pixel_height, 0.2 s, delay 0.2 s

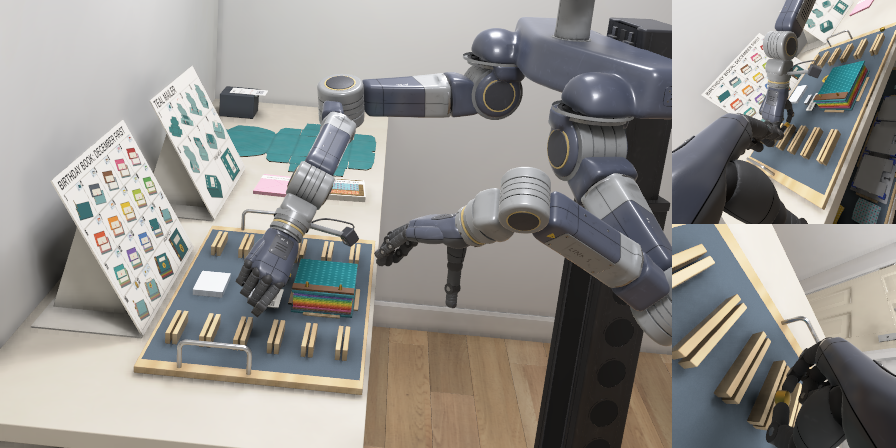R -86 707 1511, -42 91 2, -6 0 -100, 4, tips 18 32 106, 18 59 107, 7 44 66, -9 41 59, -21 40 53. L 169 556 1345, -18 97 18, 70 26 -67, 96, tips 15 12 123, 21 -106 124, 4 -106 125, -13 -107 122, -28 -104 102. Base. Camera 763, 2 34 94, 100 -7 0

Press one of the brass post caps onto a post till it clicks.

R302291070500499488496t500504498i501493497m500501498r499502497l500500499 L421277207500500500500t500500500 B500500500
